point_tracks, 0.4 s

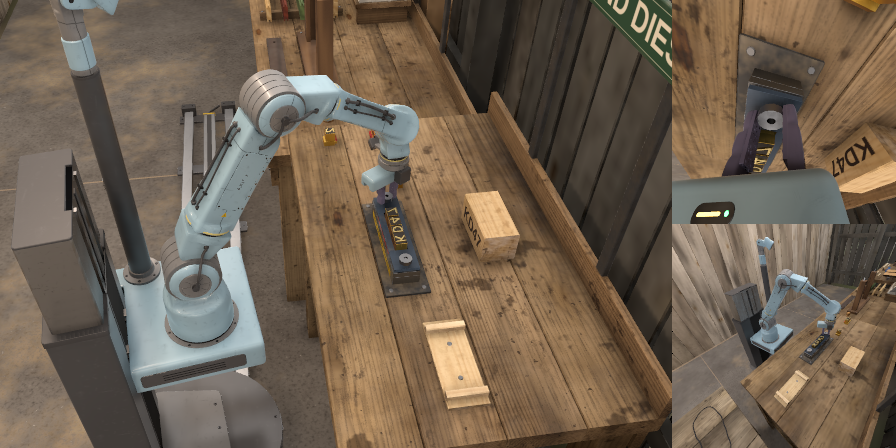R 129 -72 1562, 0 73 68, 79 -42 45, 25. Base. Camera 1084, 0 -73 -68
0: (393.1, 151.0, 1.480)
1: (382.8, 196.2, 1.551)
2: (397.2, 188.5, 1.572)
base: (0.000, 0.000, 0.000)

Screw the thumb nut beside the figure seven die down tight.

0: (395.3, 154.1, 1.472)
1: (387.7, 194.9, 1.555)
2: (396.2, 196.1, 1.552)
